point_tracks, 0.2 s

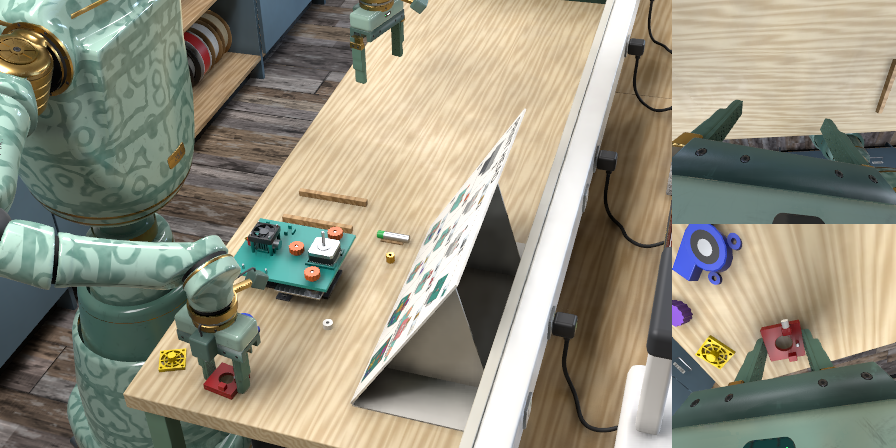R -160 224 1429, 6 79 61, 88 25 -41, 48. L 83 -307 1863, 7 79 61, -60 52 -61, 110. Base. Camera 1055, -6 -79 -61
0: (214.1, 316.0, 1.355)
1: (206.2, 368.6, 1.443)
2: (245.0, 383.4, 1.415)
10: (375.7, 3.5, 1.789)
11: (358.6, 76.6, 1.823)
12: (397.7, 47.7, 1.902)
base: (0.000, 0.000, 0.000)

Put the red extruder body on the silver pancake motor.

0: (217.2, 300.1, 1.350)
1: (211.3, 353.8, 1.438)
2: (245.9, 368.6, 1.409)
